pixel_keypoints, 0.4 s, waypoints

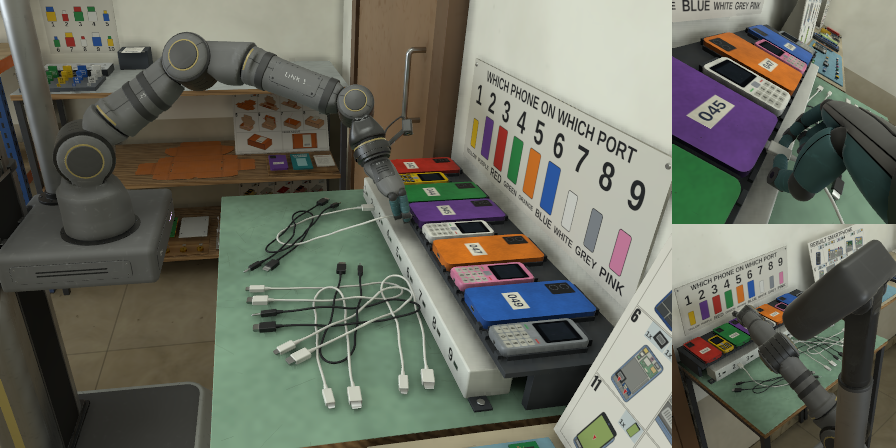R 119 -6 954, 32 83 46, 11 45 -89, 2, tips 12 28 90, 16 47 92, 6 38 52. Base. Camera 502, 1 -89 -46

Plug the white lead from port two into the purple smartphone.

R550404503567491500570497505t504511495i502489494m500500500 B500500500
